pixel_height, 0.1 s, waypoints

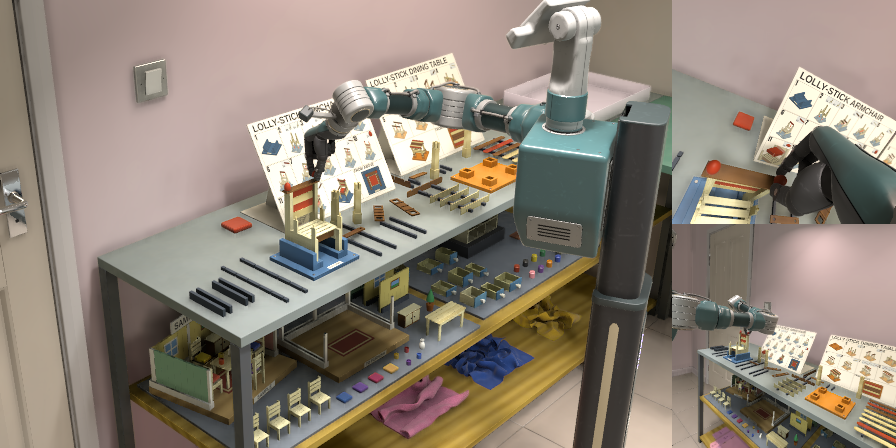R -45 843 2031, -10 99 -5, -49 -1 87, 2, tips 15 33 125, 16 57 126, 6 44 65, -10 42 57, -21 41 52. Base. Camera 1037, 0 43 90, 100 -1 0

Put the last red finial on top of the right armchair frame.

R313172190500501499498t501509498i501492497m500500500r500500500l501500501 B500501500
